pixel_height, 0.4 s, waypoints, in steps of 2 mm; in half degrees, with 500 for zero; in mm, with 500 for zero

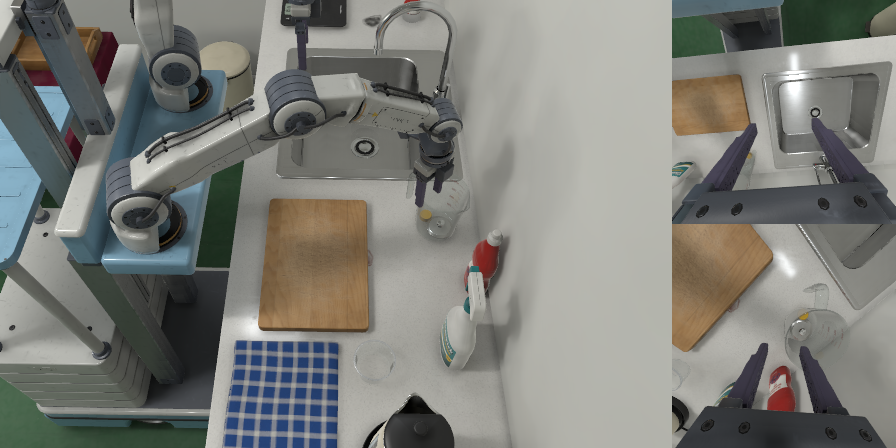R 218 1011 767, 5 100 4, 76 -7 65, 46. L -65 846 1049, 0 100 0, 1 0 100, 80. Camera 2110, 1 83 56, 100 -1 0

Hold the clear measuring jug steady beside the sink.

R426206522500495500495 L303050632
